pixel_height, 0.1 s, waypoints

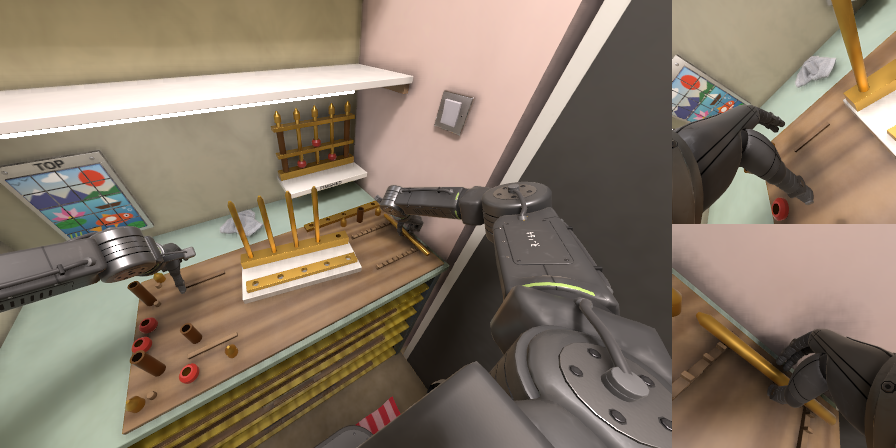R 248 555 578, 0 100 0, 88 0 47, 28, tips 12 19 104, 20 60 105, 6 59 105, -8 34 55, -18 33 50. L -368 446 321, 0 100 0, 46 0 -89, 81, tips 13 11 103, 20 -89 104, 5 -90 105, -8 -34 56, -18 -33 50. Base. Camera 591, 0 67 74, 100 0 0

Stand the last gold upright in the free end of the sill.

R404231031500500501501t500500500r500500500l500500500 L181272145500500500500t500500500m500500500r500500500l500500500 B500500500
